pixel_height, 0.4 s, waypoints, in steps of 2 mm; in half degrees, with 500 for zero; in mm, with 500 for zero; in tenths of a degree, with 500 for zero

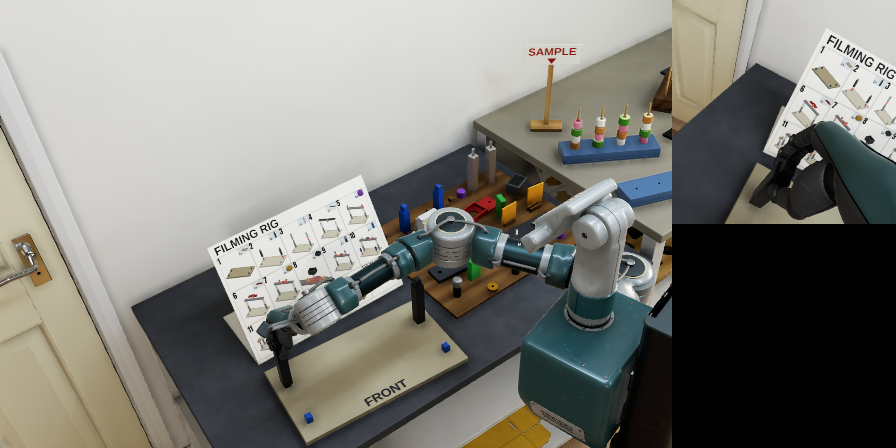R -251 1189 1027, -21 98 -7, -50 -4 87, 16, tips 16 31 124, 24 63 125, 7 62 125, -10 43 56, -22 42 50. Base. Camera 2085, -7 64 77, 99 11 0

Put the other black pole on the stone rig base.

R280354439500500499485t503525490i498489495m498488494r500500500l501499500 B501500500
